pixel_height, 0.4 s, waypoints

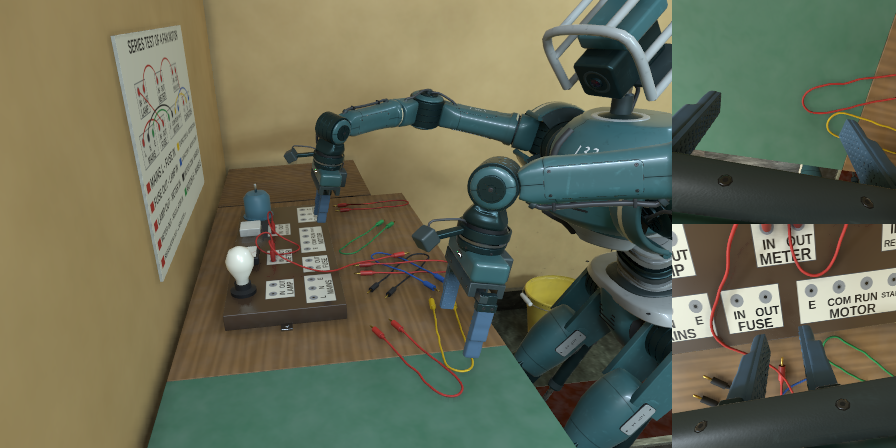R -59 447 1146, -20 98 7, -20 -11 97, 28. L 154 421 631, -18 98 -1, -7 -1 100, 110. Base. Camera 595, -2 38 92, 100 5 0

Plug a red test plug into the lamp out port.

R358211144512492451500 L458322174 B500500500
